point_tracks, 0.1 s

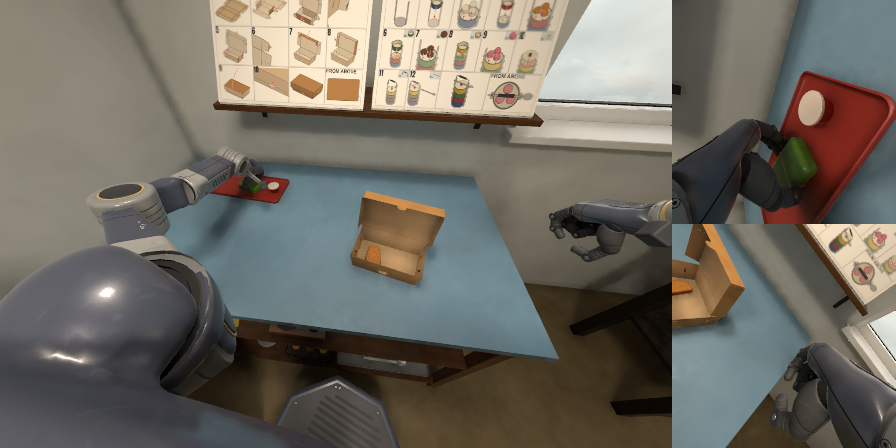R 459 42 448, 9 65 75, -18 -73 66, 10, tips 17 29 106, 18 65 108, 6 43 74, -10 40 66, -21 39 59. L -334 -161 879, -45 42 79, -42 67 -61, 51, tips 16 -12 125, 24 -78 125, 6 -78 126, -10 -41 57, -22 -41 52. Base. Head 27 48. Camera 574, 0 -67 -74
0: (616.0, 200.4, 0.358)
1: (571.0, 250.2, 0.438)
2: (558.3, 238.4, 0.458)
3: (0.017, 0.029, 0.106)
4: (0.018, 0.065, 0.108)
5: (0.006, 0.043, 0.074)
6: (-0.010, 0.040, 0.066)
7: (-0.021, 0.039, 0.059)
10: (255.2, 162.6, 0.785)
11: (244.0, 187.2, 0.858)
12: (255.7, 177.0, 0.901)
13: (0.016, -0.012, 0.125)
14: (0.024, -0.078, 0.125)
15: (0.006, -0.078, 0.126)
16: (-0.010, -0.041, 0.057)
17: (-0.022, -0.041, 0.052)
base: (0.000, 0.000, 0.000)
head: (0.470, 0.836)

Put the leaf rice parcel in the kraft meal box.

0: (616.1, 200.5, 0.358)
1: (571.0, 250.2, 0.438)
2: (558.3, 238.5, 0.458)
3: (0.018, 0.030, 0.106)
4: (0.017, 0.064, 0.107)
10: (254.9, 161.9, 0.782)
11: (245.0, 185.5, 0.860)
12: (254.3, 177.5, 0.893)
13: (0.015, -0.023, 0.124)
14: (0.023, -0.071, 0.125)
15: (0.006, -0.072, 0.124)
16: (-0.010, -0.043, 0.056)
17: (-0.021, -0.041, 0.052)
head: (0.468, 0.836)
